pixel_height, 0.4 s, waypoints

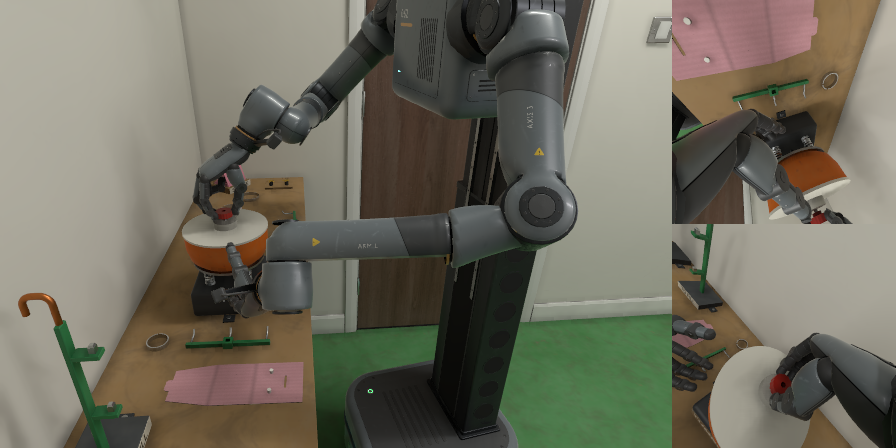R -230 367 804, 1 100 0, -93 1 -36, 25, tips 17 25 123, 25 66 125, 6 66 124, -13 40 63. L -189 447 683, -53 -10 84, 1 -99 -11, 96, tips 17 13 122, 29 -106 123, 6 -107 125, -18 -107 121. Base. Camera 579, 0 44 90, 100 0 0

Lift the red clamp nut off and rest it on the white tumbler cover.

R223208213499400500485t502523493i499486496m500490497r500500495 L234274132t500500500m500500500r500500500 B500500500
